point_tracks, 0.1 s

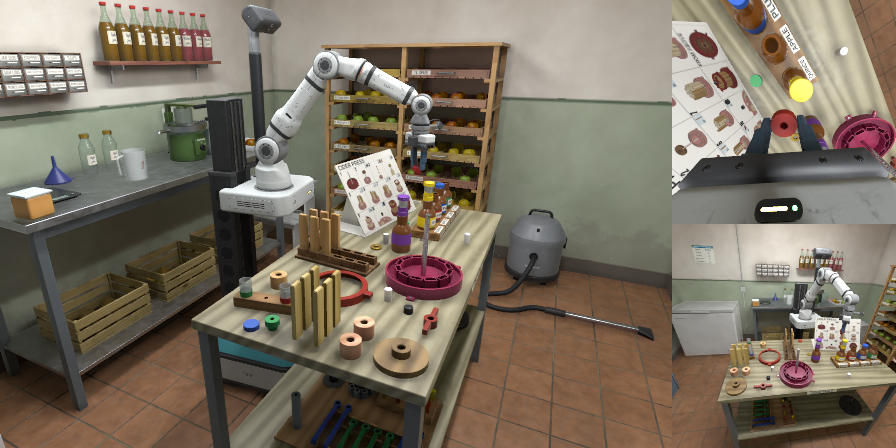R 308 -218 1624, 0 93 36, 55 30 -78, 36. Base. Camera 647, 0 -93 -35
0: (419.2, 132.7, 1.581)
1: (411.9, 163.5, 1.646)
2: (422.3, 166.4, 1.602)
base: (0.000, 0.000, 0.000)

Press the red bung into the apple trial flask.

0: (427.8, 134.7, 1.620)
1: (421.3, 165.0, 1.681)
2: (429.9, 167.3, 1.645)
base: (0.000, 0.000, 0.001)
